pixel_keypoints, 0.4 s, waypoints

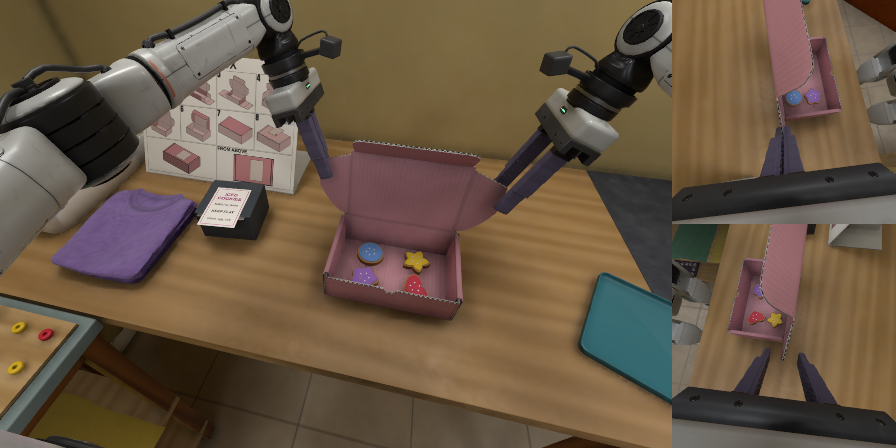R 285 -50 538, -35 65 68, 22 -65 73, 50. L -19 -101 592, 31 77 56, -23 64 -74, 2. Base. Head 13 46. Camera 1373, 0 -69 -72

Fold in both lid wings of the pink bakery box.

R715369505659460539657450472 L465327499487421503490415496 B500500500 E504500
